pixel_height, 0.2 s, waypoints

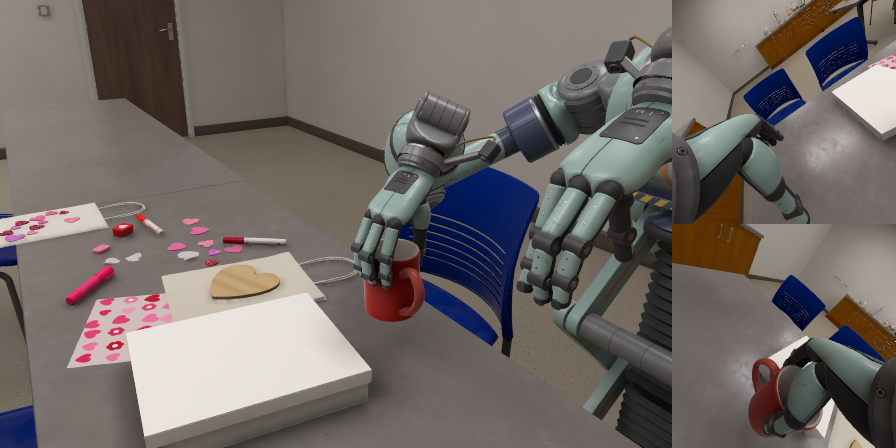R 84 337 674, -2 100 -1, -67 -2 -74, 66, tips 15 3 125, 22 81 126, 4 87 126, -13 85 122. L 205 203 413, 0 100 0, 86 0 51, 96, tips 15 12 123, 21 -106 124, 4 -106 125, -13 -107 122. Camera 480, 0 37 93, 100 1 0

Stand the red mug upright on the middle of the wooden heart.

R367252152500507500485t499523499i499489499m500490499r501495500 L582264277
